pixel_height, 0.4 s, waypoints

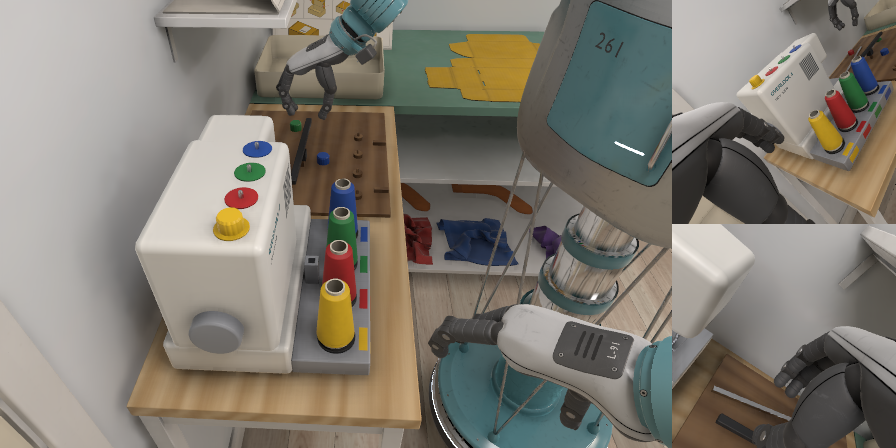R -54 403 767, -7 100 0, -97 -7 22, 41, tips 15 19 124, 21 75 125, 4 75 125. L 149 369 214, -8 96 26, 82 21 -53, 96, tips 15 12 123, 21 -106 124, 4 -106 125. Base. Camera 624, 0 66 75, 100 0 0

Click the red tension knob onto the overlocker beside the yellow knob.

R288116143490545502500t500500500i500500500m500500500 L507375254
